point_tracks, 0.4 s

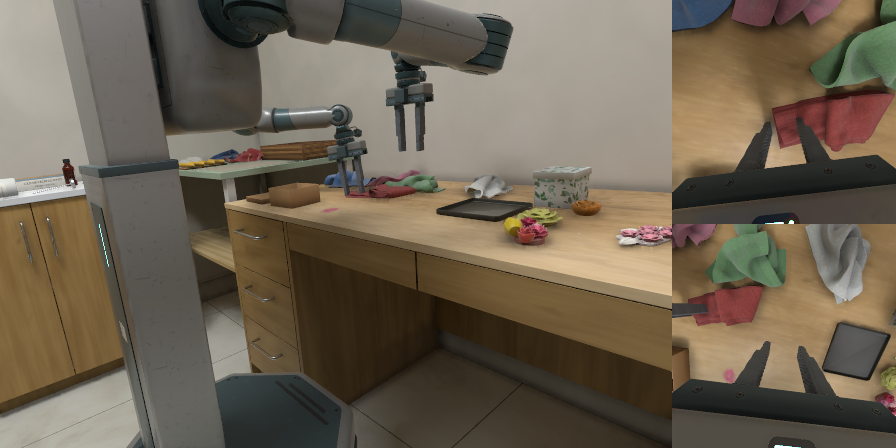R 215 -221 1147, 9 97 24, 69 11 -71, 50. L 64 -113 1389, 19 97 17, 87 -8 -49, 45. Base. Camera 962, -9 -97 -23
0: (408.2, 102.3, 1.119)
1: (400.1, 146.2, 1.172)
2: (420.5, 145.5, 1.122)
10: (347.1, 155.8, 1.368)
11: (362.0, 189.1, 1.373)
12: (345.2, 191.4, 1.405)
base: (0.000, 0.000, 0.000)

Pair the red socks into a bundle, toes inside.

10: (347.8, 156.6, 1.367)
11: (362.8, 189.7, 1.372)
12: (347.3, 192.2, 1.401)
